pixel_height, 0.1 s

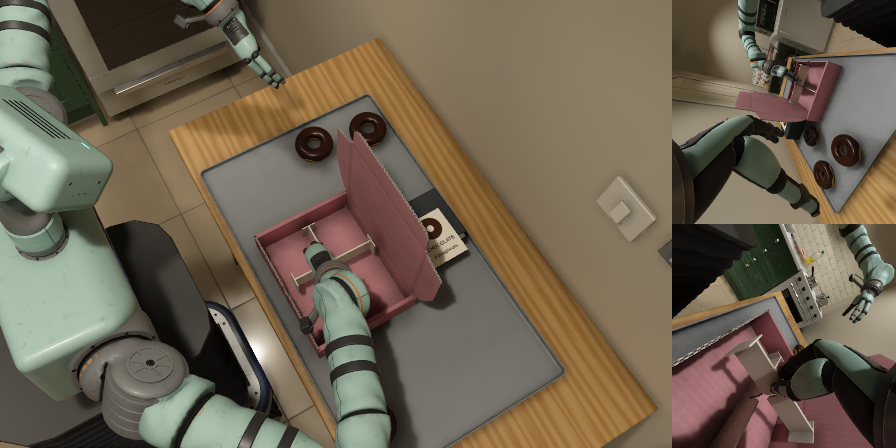R -5 1101 416, 19 96 22, -50 -10 86, 0, tips 13 35 105, 18 44 106, 2 45 105. L -118 965 767, 48 87 13, -44 11 89, 81, tips 13 10 103, 18 -89 104, 3 -89 105. Base. Camera 1192, 1 91 41, 100 -1 0

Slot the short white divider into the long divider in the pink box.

R324267080t505531483i497478487m501490495 L265064226 B500500500
